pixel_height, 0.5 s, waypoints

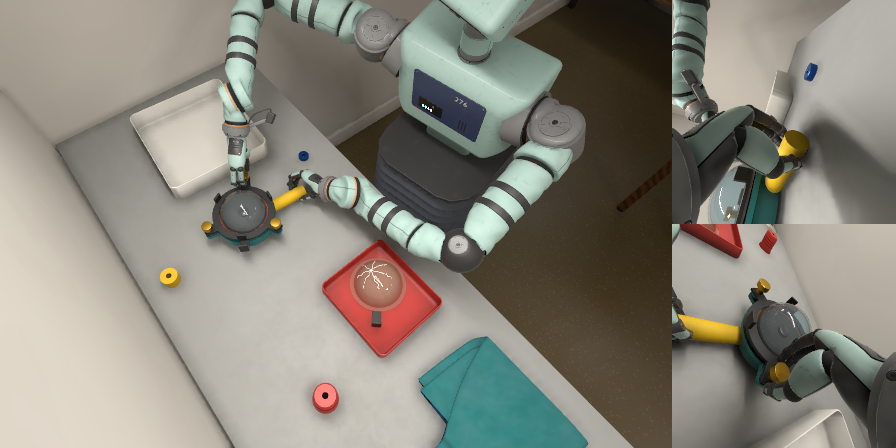R -230 894 633, 0 100 2, -17 2 -99, 33, tips 13 16 105, 18 62 105, 3 62 105. L -93 956 623, -54 84 -1, 56 35 -75, 25, tips 12 -20 104, 17 -58 105, 2 -58 105. Base. Camera 979, 1 88 48, 100 -1 0

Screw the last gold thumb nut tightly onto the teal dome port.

R243174087499389499501t500500500i500500500m500500500 L297191022500499500485t510448464i501539478m503525487 B500500500
